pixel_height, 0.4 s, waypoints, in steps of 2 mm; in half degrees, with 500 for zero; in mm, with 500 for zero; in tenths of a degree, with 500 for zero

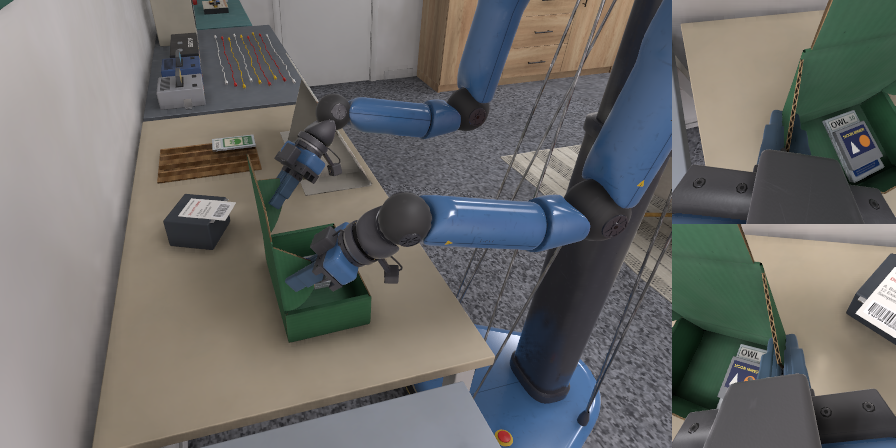R -137 536 830, -56 65 -51, -65 2 76, 7. L -72 534 585, -74 65 17, 20 -3 98, 7. Base. Camera 1492, -1 58 81, 100 1 0

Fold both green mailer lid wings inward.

R280204475497545512494 L302273476497455512494 B500499500
